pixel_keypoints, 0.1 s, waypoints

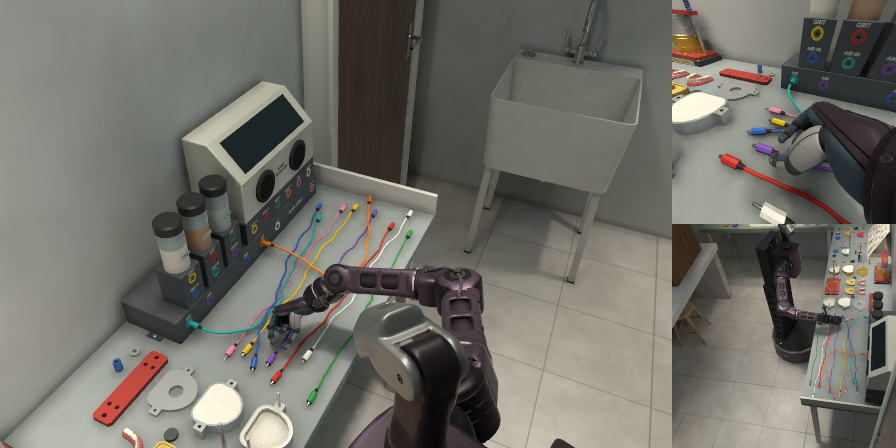R -126 263 1239, -26 96 7, -90 -27 34, 9, tips 12 24 104, 13 55 105, 5 37 63, -8 34 55, -18 33 50. Base. Camera 1012, 0 -79 -62

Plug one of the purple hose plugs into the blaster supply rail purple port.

R454605499445684500435679498t500500500i500500500m500500500r500500500l500500499 B500500500
